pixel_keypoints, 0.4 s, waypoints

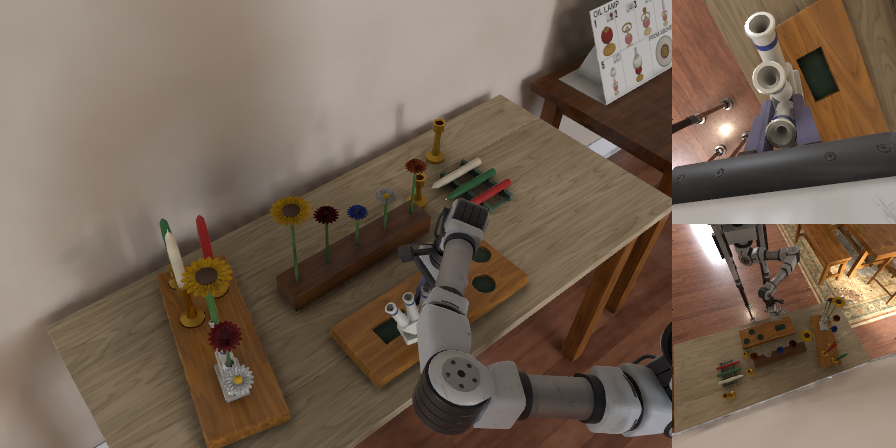R 171 161 1271, -27 75 60, -38 -66 65, 21. Base. Camera 1202, -1 -70 -72

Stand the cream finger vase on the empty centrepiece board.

R597564518581635519575626507 B500500500
